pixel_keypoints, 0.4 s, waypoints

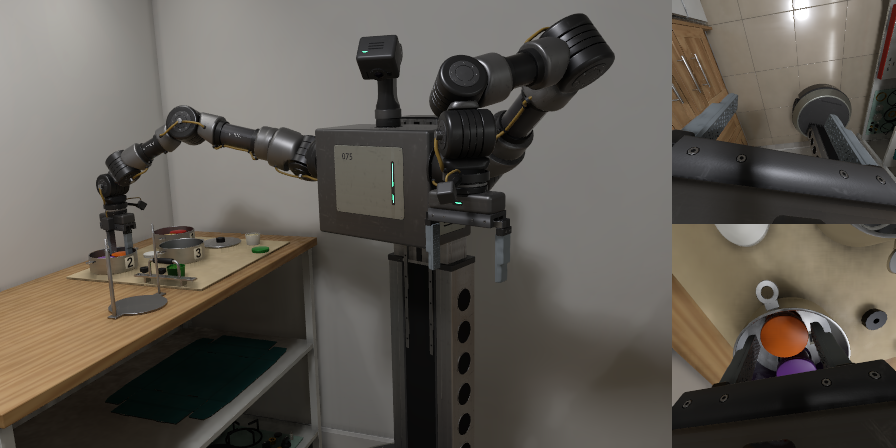R -657 85 1975, 5 98 21, 83 7 -55, 65. L 204 68 1011, 4 98 21, -72 -11 68, 110. Base. Camera 1368, -4 -98 -21

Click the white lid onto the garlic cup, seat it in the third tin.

R281464499278519500295523499 L628450500 B500500500
